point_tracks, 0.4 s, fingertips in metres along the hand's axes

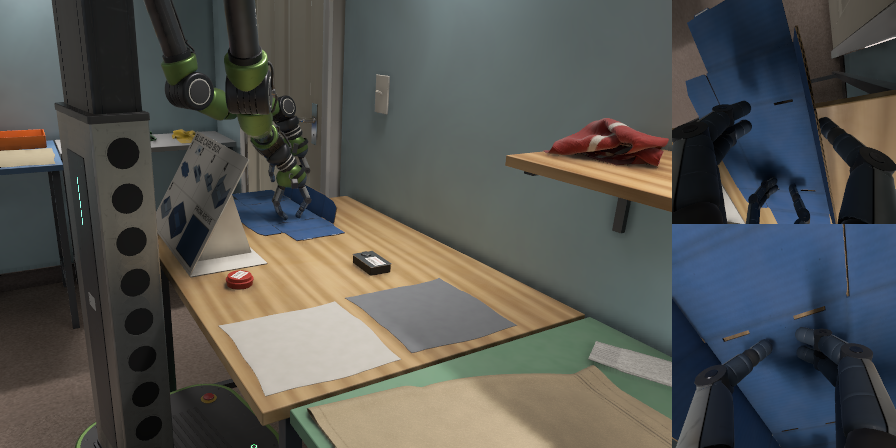R -136 -31 1724, -3 95 32, -96 7 -28, 26, tips 0 -22 145, 12 21 146, -12 21 146. L -165 -149 1890, -26 92 31, 96 19 22, 72, tips 0 46 145, 12 -44 147, -12 -44 147. Base. Camera 537, 3 -95 -32
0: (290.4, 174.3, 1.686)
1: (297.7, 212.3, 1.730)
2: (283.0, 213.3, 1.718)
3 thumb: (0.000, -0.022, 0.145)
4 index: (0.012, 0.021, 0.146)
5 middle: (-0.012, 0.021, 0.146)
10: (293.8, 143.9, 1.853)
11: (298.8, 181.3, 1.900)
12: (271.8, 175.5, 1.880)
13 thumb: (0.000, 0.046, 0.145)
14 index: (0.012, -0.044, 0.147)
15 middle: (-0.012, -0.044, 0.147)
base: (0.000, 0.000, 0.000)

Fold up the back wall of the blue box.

0: (290.9, 177.9, 1.686)
1: (300.1, 215.8, 1.731)
2: (281.6, 216.9, 1.716)
3 thumb: (0.000, -0.031, 0.148)
4 index: (0.012, 0.024, 0.148)
5 middle: (-0.012, 0.021, 0.147)
10: (290.6, 144.0, 1.853)
11: (294.0, 181.3, 1.894)
12: (271.2, 176.6, 1.878)
13 thumb: (0.000, 0.041, 0.145)
